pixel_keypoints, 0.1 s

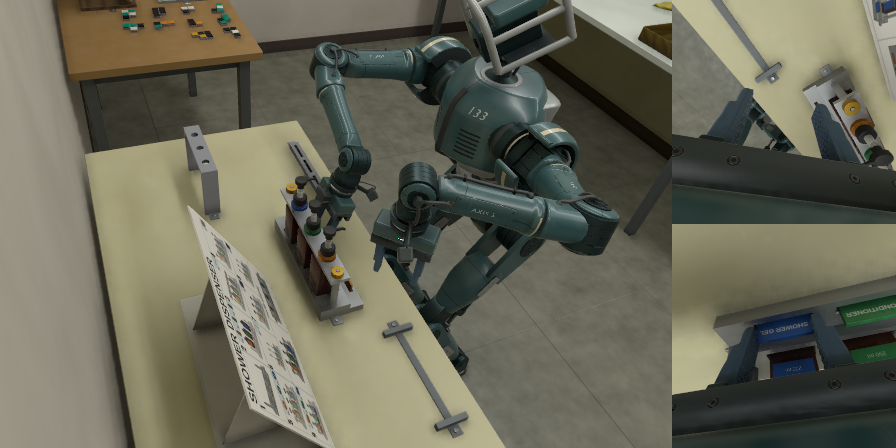R -39 11 1370, -40 75 53, 39 66 -64, 55. L 113 88 1028, -9 72 69, -91 -34 23, 63. Base. Camera 995, 9 -72 -69

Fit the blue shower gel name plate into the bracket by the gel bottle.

R502450500477487504490524497 L571500500 B500500500
